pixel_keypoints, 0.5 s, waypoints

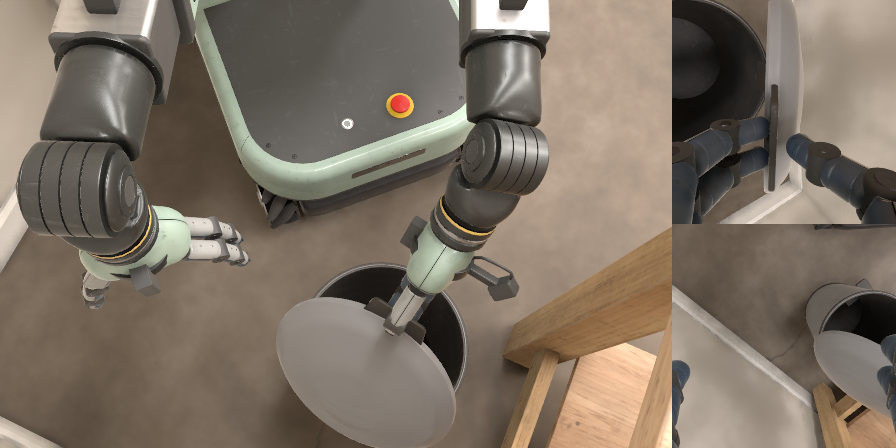R -169 48 691, 0 29 96, 94 -34 10, 126, tips 0 -75 146, 12 74 147, -12 74 147. L 69 106 778, -33 68 66, -45 50 -74, 11, tips 0 10 143, 12 -17 145, -12 -17 145. Camera 1359, 0 -29 -96

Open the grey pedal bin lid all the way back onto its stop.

L525678394502773431514748420t500496500i500505500m500505500
